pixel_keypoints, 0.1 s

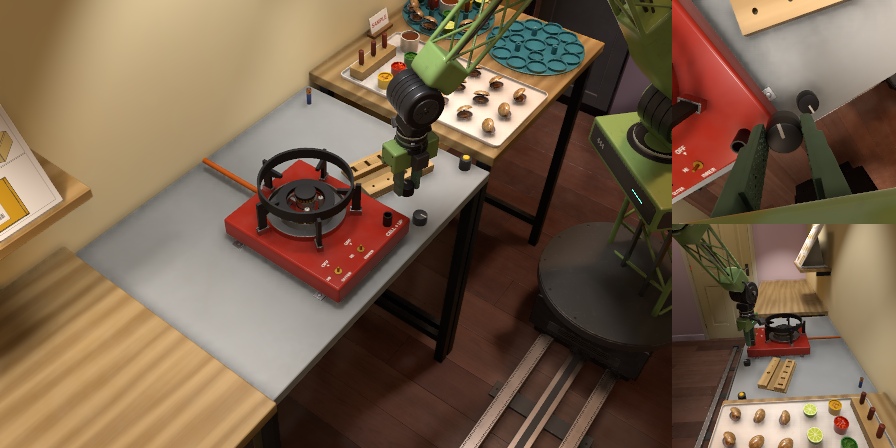R 151 -73 1558, 0 69 72, 85 -38 36, 33. Base. Camera 1998, 0 -69 -72

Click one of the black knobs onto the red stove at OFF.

R559401478548472479563459479 B500500500
